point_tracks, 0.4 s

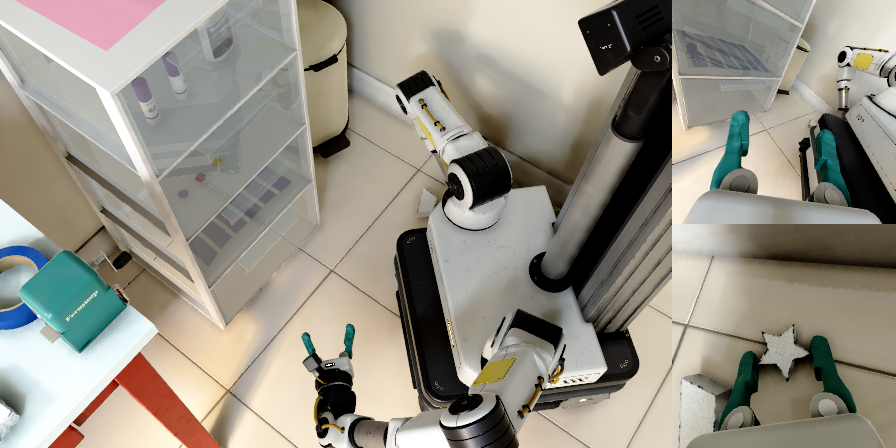R 357 -77 1817, 16 -15 97, 98 17 -14, 57. L -15 216 1281, -10 -75 65, 98 -21 -8, 72. Camera 1559, -4 -51 -86
0: (466.5, 200.1, 1.700)
1: (451.0, 192.6, 1.822)
2: (479.2, 197.1, 1.811)
10: (333.9, 391.3, 1.203)
11: (350.7, 329.8, 1.278)
12: (304.4, 339.0, 1.285)

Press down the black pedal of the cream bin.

0: (465.8, 200.1, 1.700)
1: (448.1, 192.3, 1.823)
2: (481.8, 197.6, 1.810)
10: (334.0, 391.3, 1.203)
11: (350.7, 329.8, 1.278)
12: (304.4, 338.9, 1.285)
